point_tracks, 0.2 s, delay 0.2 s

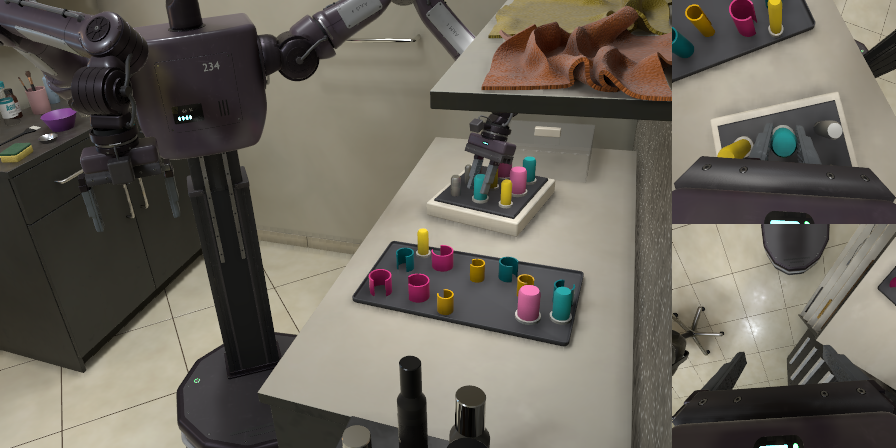R -321 -13 999, 9 87 49, 97 -19 17, 110. L 347 -91 1505, -24 94 26, -60 -35 72, 31. Base. Camera 780, -9 -87 -49
0: (117.4, 146.0, 0.940)
1: (95.2, 222.6, 0.988)
2: (177.3, 207.1, 1.010)
10: (492.4, 137.7, 1.474)
11: (469.6, 182.4, 1.523)
12: (485.6, 188.8, 1.487)
base: (0.000, 0.000, 0.000)

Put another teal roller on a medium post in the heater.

0: (116.9, 146.2, 0.940)
1: (94.9, 222.8, 0.988)
2: (176.9, 207.3, 1.010)
10: (492.1, 137.8, 1.473)
11: (467.5, 181.8, 1.527)
12: (487.4, 189.7, 1.482)
